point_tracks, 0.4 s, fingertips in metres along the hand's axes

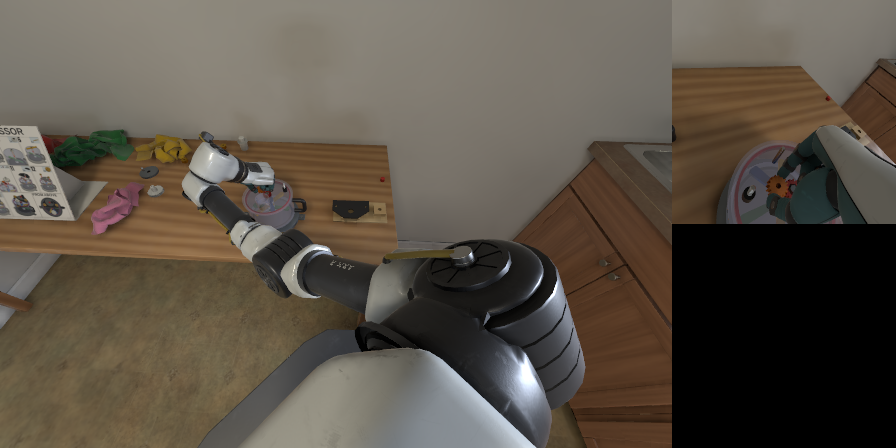R -233 -114 791, -16 43 89, 82 -44 36, 9, tips 16 29 125, 15 62 125, 6 44 67, -10 41 60, -22 40 55. Base. Head -43 53. Camera 690, 0 -61 -80
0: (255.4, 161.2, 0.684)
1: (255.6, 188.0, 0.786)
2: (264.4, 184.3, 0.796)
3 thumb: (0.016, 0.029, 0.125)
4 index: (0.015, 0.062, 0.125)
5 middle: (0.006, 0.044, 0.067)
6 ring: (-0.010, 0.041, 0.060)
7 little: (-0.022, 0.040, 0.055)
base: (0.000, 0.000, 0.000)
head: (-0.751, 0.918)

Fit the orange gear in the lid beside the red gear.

0: (256.2, 164.2, 0.692)
1: (257.7, 189.8, 0.795)
2: (263.6, 187.3, 0.802)
3 thumb: (0.016, 0.034, 0.123)
4 index: (0.016, 0.057, 0.124)
7 little: (-0.021, 0.040, 0.055)
head: (-0.749, 0.919)
